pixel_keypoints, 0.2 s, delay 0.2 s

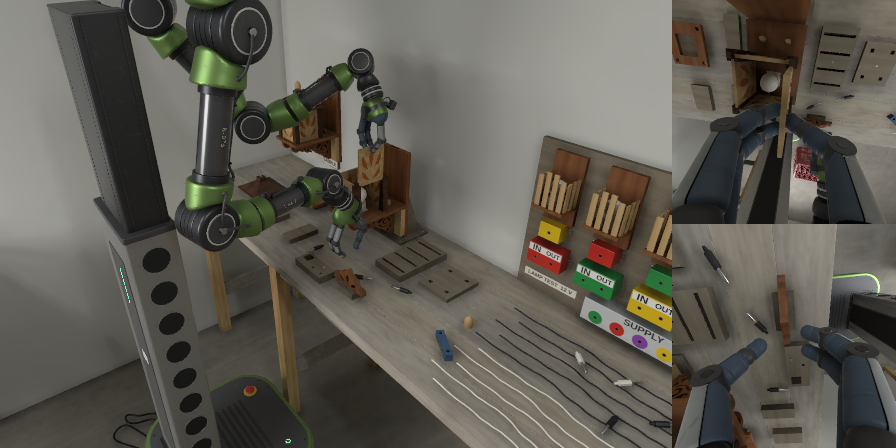R 35 67 1417, 4 87 50, -81 32 -49, 37, tips 0 -28 145, 12 26 146, -12 26 146. L 104 -225 1485, -4 82 57, 59 48 -65, 0, tips 0 8 145, 12 -9 146, -12 -9 146. Base. Camera 1711, -3 -87 -50

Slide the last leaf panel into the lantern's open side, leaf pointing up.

R510478500518530499504538501t500500500i500500500m500500500 L536355520535412521533409517t500484492i500516492m500517491 B500500500
